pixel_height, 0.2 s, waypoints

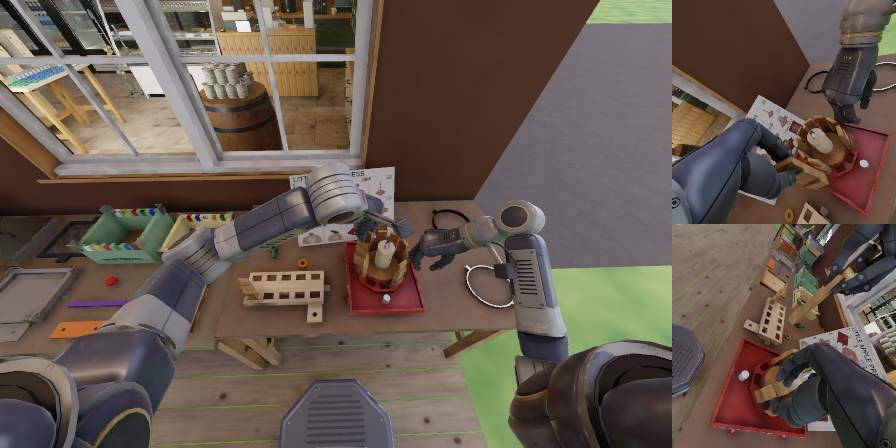R 240 529 304, 0 100 2, -97 0 23, 21, tips 15 29 124, 23 65 125, 7 65 125, -10 40 66, -22 39 59. L 69 416 326, 0 100 2, -53 2 -85, 5, tips 14 -34 124, 24 -52 126, 6 -55 125, -10 -42 56, -22 -41 51. Base. Camera 801, 0 76 65, 100 0 0

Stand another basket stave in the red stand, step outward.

R425265271500500500501t500499500i500500500m499501500r500500500l500500500 L375237364500504499495t504480493i497510496m499508496r500499499l501501501 B500500500
